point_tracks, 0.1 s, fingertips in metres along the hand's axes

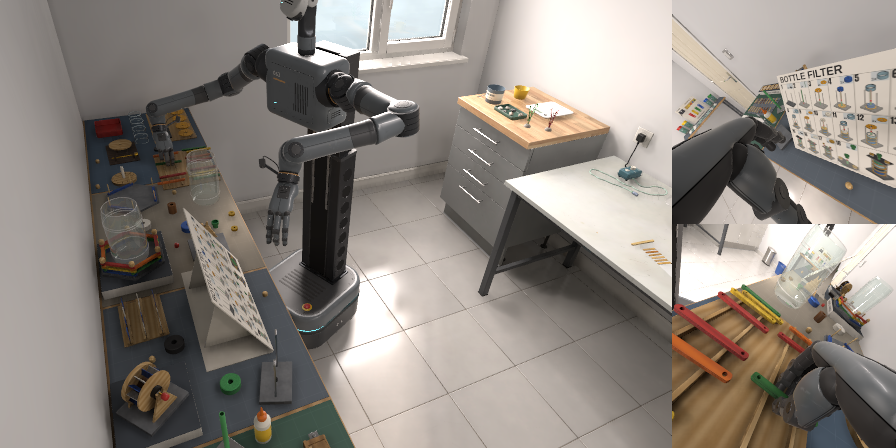R -746 -279 2149, -6 79 61, 39 58 -71, 4, tips 17 36 123, 24 57 125, 6 57 124, -13 41 58. L -170 11 1408, -5 79 60, 16 -59 79, 96, tips 17 13 122, 29 -106 123, 6 -107 125, -18 -107 121. Base. Camera 1143, 6 -79 -61
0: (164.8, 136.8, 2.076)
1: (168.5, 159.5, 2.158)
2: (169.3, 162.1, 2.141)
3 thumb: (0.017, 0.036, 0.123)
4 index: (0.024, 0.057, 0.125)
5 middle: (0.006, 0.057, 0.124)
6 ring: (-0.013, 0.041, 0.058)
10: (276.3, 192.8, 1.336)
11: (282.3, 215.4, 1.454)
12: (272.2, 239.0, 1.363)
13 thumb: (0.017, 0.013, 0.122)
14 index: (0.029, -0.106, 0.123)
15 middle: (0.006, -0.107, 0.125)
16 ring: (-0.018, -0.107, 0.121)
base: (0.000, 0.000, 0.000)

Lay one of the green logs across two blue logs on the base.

0: (164.4, 134.6, 2.070)
1: (168.2, 157.7, 2.150)
2: (168.8, 159.9, 2.136)
3 thumb: (0.022, 0.070, 0.105)
4 index: (0.022, 0.038, 0.116)
5 middle: (0.006, 0.040, 0.115)
6 ring: (-0.013, 0.041, 0.057)
